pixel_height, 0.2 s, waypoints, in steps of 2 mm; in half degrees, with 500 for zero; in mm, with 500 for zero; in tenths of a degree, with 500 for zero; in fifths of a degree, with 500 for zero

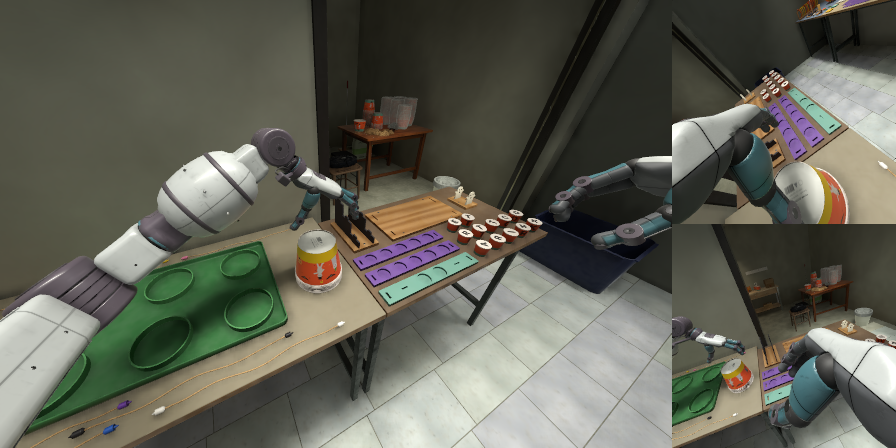R 390 198 290, -69 72 4, 7 1 100, 58, tips 22 17 153, 34 95 155, 9 98 155. L -29 371 539, -1 100 0, -94 -1 -35, 119, tips 21 34 139, 30 -149 140, 6 -150 140. Base. Head 0 35. Camera 1412, 0 57 82, 100 0 0

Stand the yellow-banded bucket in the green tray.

R527220598503503524486t500509500i500496500m500492500 L316230502499514500500t500503499i500498499m500499500 B500500500
